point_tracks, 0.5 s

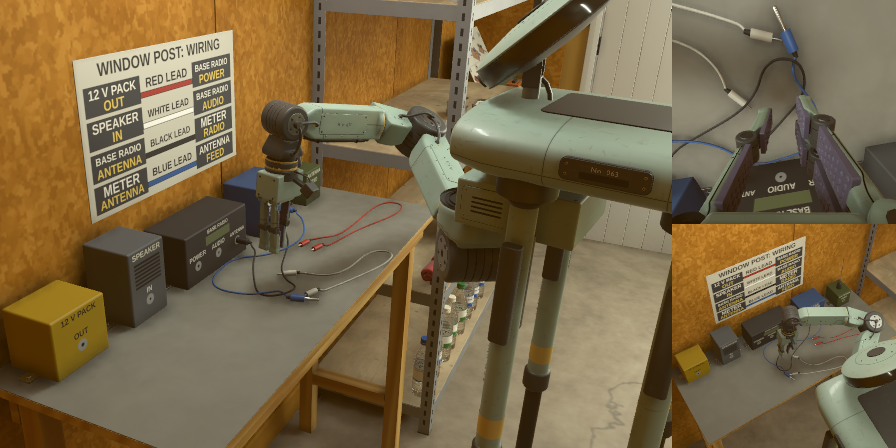R -122 33 1379, -11 93 34, -54 24 -80, 24. Base. Camera 1531, 3 -92 -39
0: (278.8, 182.6, 1.338)
1: (280.8, 236.7, 1.397)
2: (267.4, 242.3, 1.361)
base: (0.000, 0.000, 0.000)

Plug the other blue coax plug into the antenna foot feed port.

0: (251.2, 210.7, 1.314)
1: (274.4, 260.9, 1.373)
2: (268.9, 270.6, 1.333)
